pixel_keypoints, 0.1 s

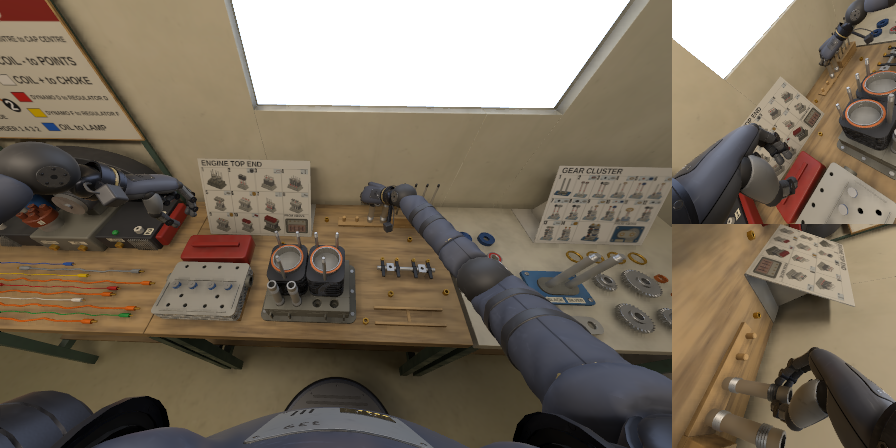R 144 -88 874, 23 5 97, -93 -28 24, 18, tips 15 28 124, 24 62 125, 7 61 125, -10 41 57, -22 41 52. L -359 -17 523, 0 65 76, -44 68 -58, 24, tips 15 -27 124, 24 -67 125, 6 -67 125, -10 -40 66, -22 -39 59. Base. Head 2 49. Camera 739, 0 -65 -76

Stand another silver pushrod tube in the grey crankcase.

R533458499538466501533463497t501513497i499494498m500495498r499502499l500500499 L314425500t500500500i500500500m500501500r500500500l500500500 B500500500
